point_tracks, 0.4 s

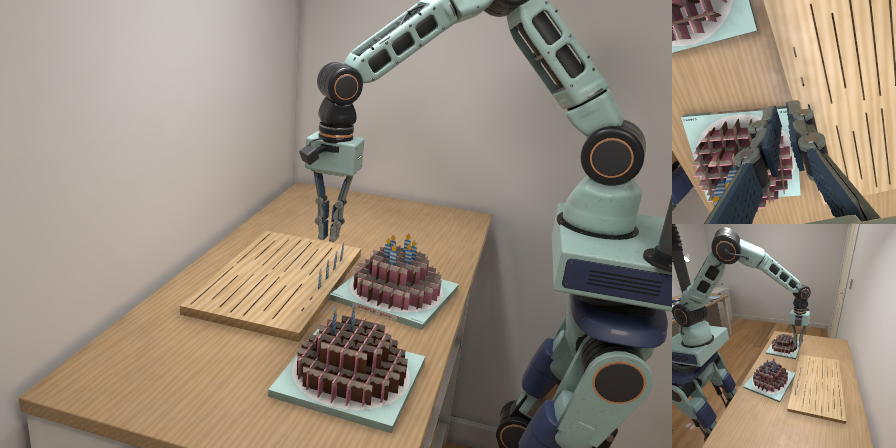R -13 10 1271, -7 92 38, -94 -19 28, 10. Base. Camera 669, 6 -92 -37
0: (332.4, 168.8, 1.226)
1: (335.5, 229.8, 1.267)
2: (320.9, 226.8, 1.275)
base: (0.000, 0.000, 0.000)

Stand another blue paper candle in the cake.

0: (324.8, 186.9, 1.296)
1: (327.8, 244.0, 1.338)
2: (313.9, 241.2, 1.346)
